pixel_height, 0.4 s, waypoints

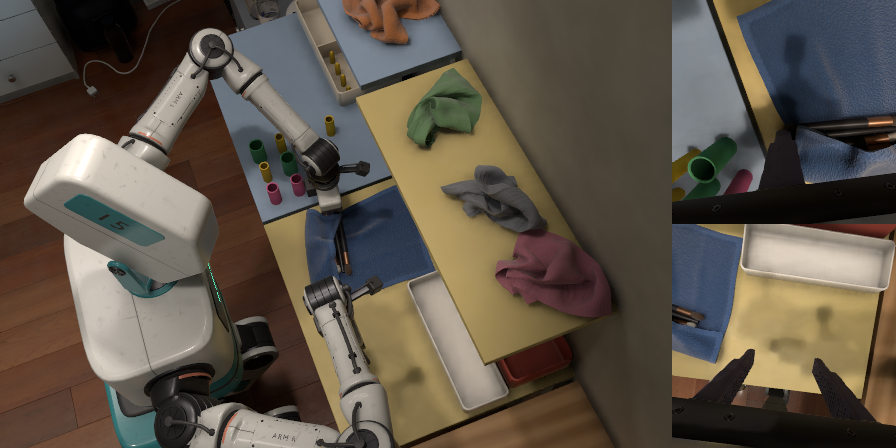R -82 1397 477, 13 99 5, 34 0 -94, 90. L -140 1500 831, -1 100 7, 19 7 -98, 0. Base. Camera 1515, -8 88 47, 100 9 0

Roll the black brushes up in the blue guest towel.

R353338118 L330207019500500500500 B500500500
